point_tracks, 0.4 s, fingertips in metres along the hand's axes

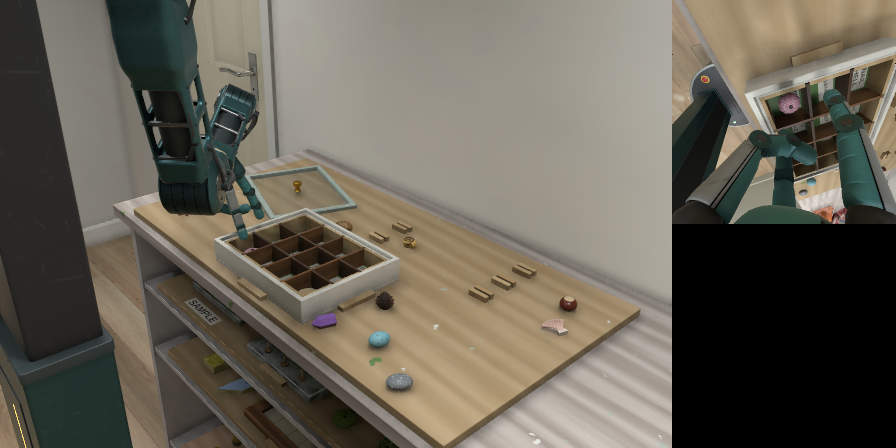R -197 -1 1330, 24 88 42, 97 -17 -19, 61, tips 0 29 117, 54 31 161, -23 13 163. Base. Camera 694, -1 -90 -45
0: (217.2, 167.6, 1.280)
1: (216.9, 226.2, 1.338)
2: (255.3, 219.2, 1.322)
3 thumb: (0.000, 0.029, 0.117)
4 index: (0.054, 0.031, 0.161)
5 middle: (-0.023, 0.013, 0.163)
base: (0.000, 0.000, 0.000)

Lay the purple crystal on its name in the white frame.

0: (216.8, 164.2, 1.277)
1: (211.8, 223.9, 1.337)
2: (260.0, 215.1, 1.317)
3 thumb: (0.000, 0.029, 0.111)
4 index: (0.071, 0.041, 0.155)
5 middle: (-0.034, 0.020, 0.164)
